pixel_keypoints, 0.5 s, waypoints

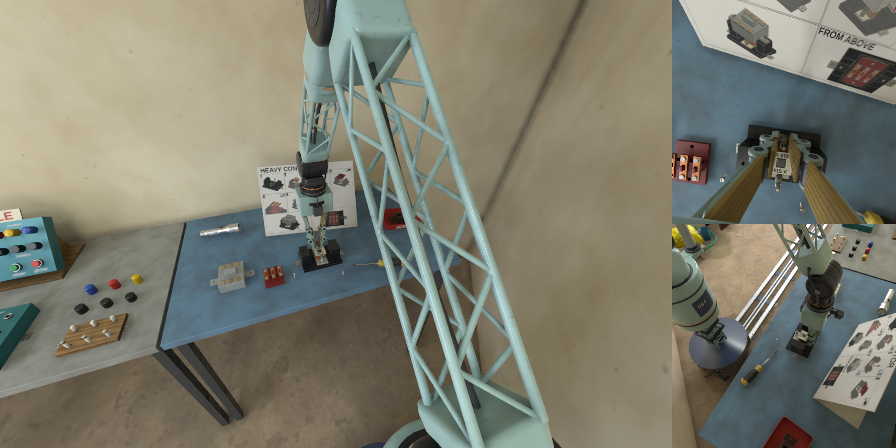R -78 72 997, 0 79 61, 95 -20 26, 20. Base. Head -20 38. Camera 725, 0 -79 -61

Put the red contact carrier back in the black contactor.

R478484487473522486486518489 B500500500
